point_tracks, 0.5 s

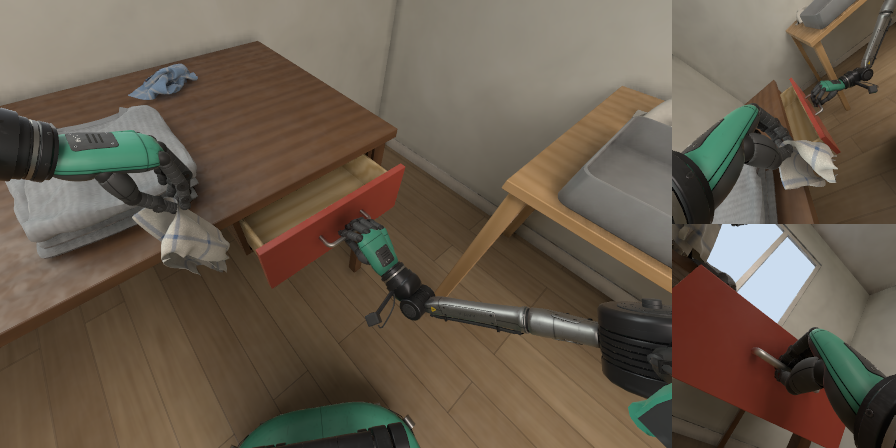R 21 23 661, -59 -33 74, -24 -80 -55, 0, tips 16 39 123, 20 50 125, 3 46 124, -12 53 120, -28 55 109. L -230 -29 395, 11 51 85, -76 60 -26, 0, tips 15 -41 123, 21 -55 125, 5 -53 124, -13 -49 122, -28 -51 109. Base. Head -8 42. Camera 1236, 3 -61 -79
0: (379.1, 253.4, 0.572)
1: (344.6, 235.9, 0.666)
2: (342.7, 229.4, 0.655)
3: (0.016, 0.039, 0.123)
4: (0.020, 0.050, 0.125)
5: (0.003, 0.046, 0.124)
6: (-0.012, 0.053, 0.120)
7: (-0.028, 0.055, 0.109)
10: (106.6, 137.6, 0.293)
11: (168.2, 206.6, 0.392)
12: (181.0, 198.6, 0.398)
13: (0.015, -0.041, 0.123)
14: (0.021, -0.055, 0.125)
15: (0.005, -0.053, 0.124)
16: (-0.013, -0.049, 0.122)
17: (-0.028, -0.051, 0.109)
base: (0.000, 0.000, 0.000)
head: (-0.140, 0.734)

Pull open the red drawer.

0: (393.9, 266.8, 0.554)
1: (356.0, 246.9, 0.647)
2: (354.3, 240.4, 0.636)
3: (0.021, 0.073, 0.104)
4: (0.019, 0.029, 0.115)
5: (0.005, 0.040, 0.120)
6: (-0.012, 0.050, 0.119)
7: (-0.027, 0.051, 0.108)
10: (106.8, 137.5, 0.292)
11: (168.4, 206.6, 0.392)
12: (181.1, 198.6, 0.397)
13: (0.017, -0.053, 0.118)
14: (0.020, -0.046, 0.122)
15: (0.005, -0.050, 0.123)
